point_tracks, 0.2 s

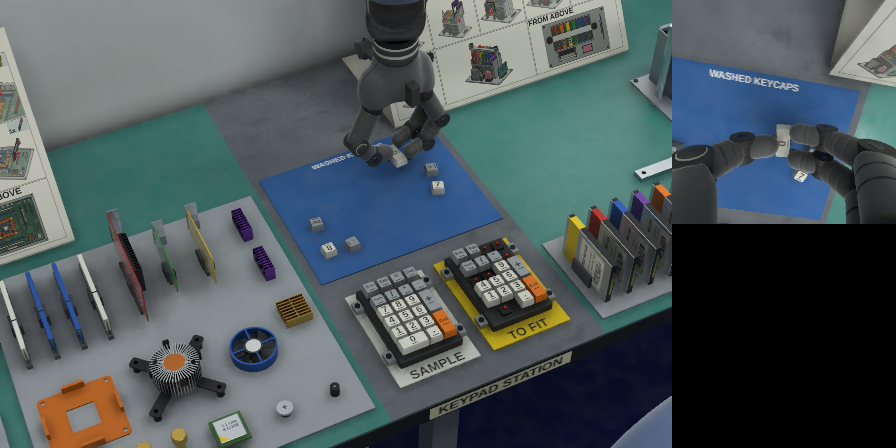R 85 -101 1599, 4 69 72, 86 -39 33, 10, tips 0 -17 159, 15 15 160, -15 15 160. Camera 1964, -3 -70 -72
0: (394.6, 86.5, 1.513)
1: (385.8, 156.0, 1.594)
2: (403.4, 148.2, 1.604)
3: (0.000, -0.017, 0.159)
4: (0.015, 0.015, 0.160)
5: (-0.015, 0.015, 0.160)

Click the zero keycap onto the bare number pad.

0: (404.3, 89.7, 1.486)
1: (397.3, 158.4, 1.570)
2: (410.3, 154.3, 1.574)
3: (0.000, -0.014, 0.157)
4: (0.015, 0.012, 0.159)
5: (-0.015, 0.012, 0.159)
